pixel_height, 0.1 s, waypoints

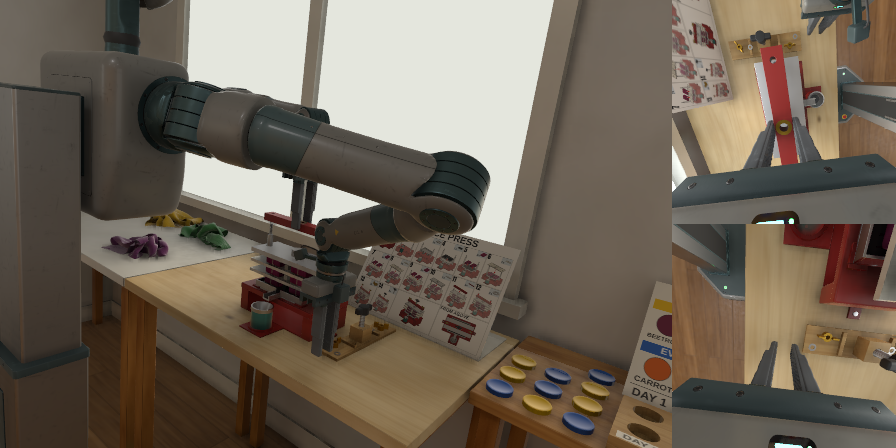R 27 497 940, 0 100 0, 66 0 75, 25. L -58 278 1179, 0 100 0, -63 0 -77, 32. Base. Camera 542, 3 22 97, 99 -11 0

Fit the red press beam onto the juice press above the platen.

R321346045 L299224259500499499468 B500499500
